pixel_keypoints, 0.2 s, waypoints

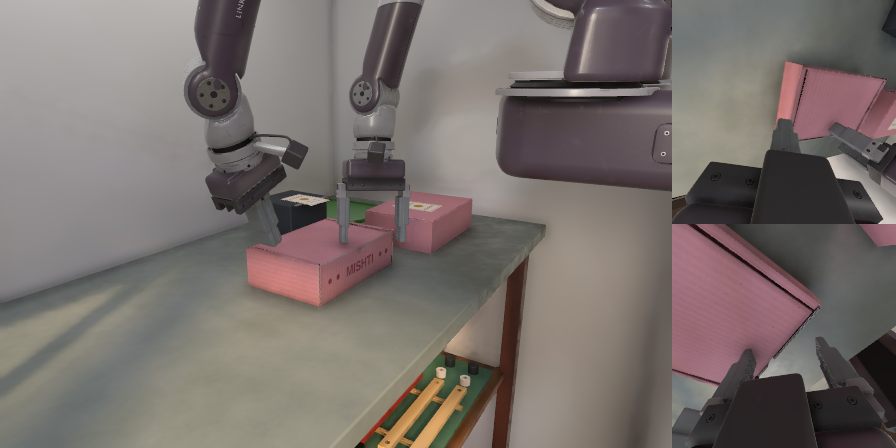R 60 17 810, 0 99 12, 99 -1 16, 86. L -96 17 702, 23 80 55, 55 -57 61, 0. Base. Camera 318, -1 -96 -28

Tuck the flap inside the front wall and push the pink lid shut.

R535384488502494495564493494 L405399500439502500426516501 B500500500
